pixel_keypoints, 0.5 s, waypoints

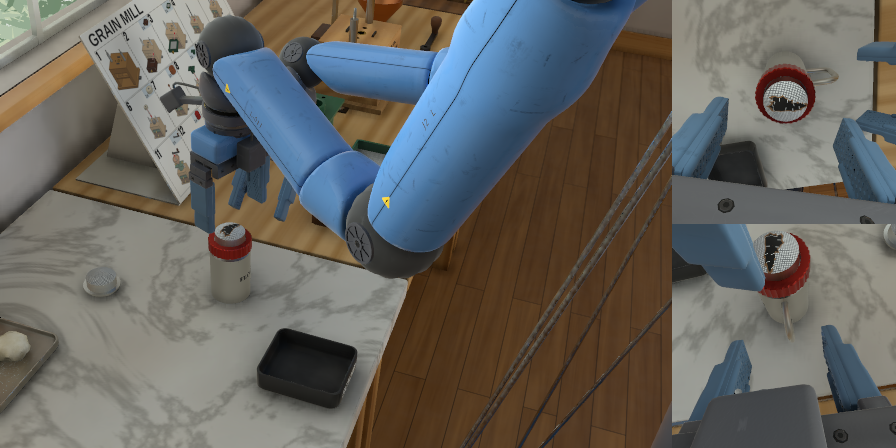R -111 -26 1193, -29 95 -13, -94 -25 24, 60. L -138 -24 1093, -7 81 59, 63 -42 65, 86. Base. Camera 783, 7 -81 -59

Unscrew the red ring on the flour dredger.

R438393497426515501399503493 L394399527418490522369535530 B500500500
